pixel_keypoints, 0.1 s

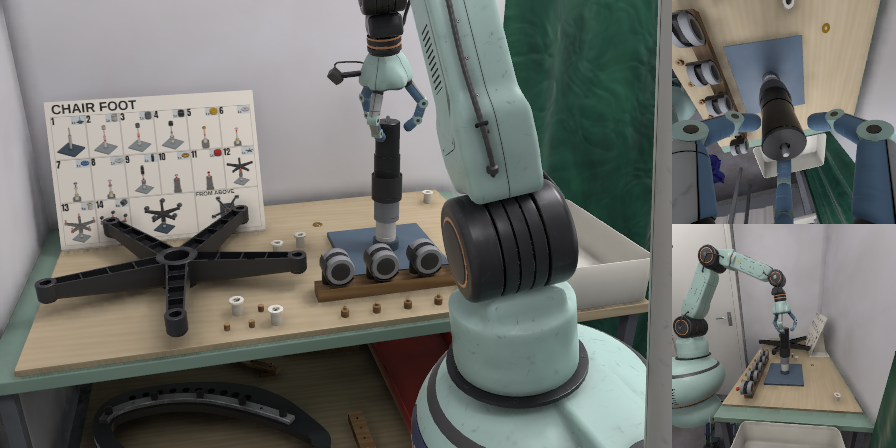R 97 -175 1186, 8 84 54, 42 -52 74, 57, tips 0 -36 138, 32 18 138, -32 19 138. Base. Camera 581, -2 -92 -40

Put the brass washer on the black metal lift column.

R548262497542369496558342499t500500500i500500500m500500500 B500500500
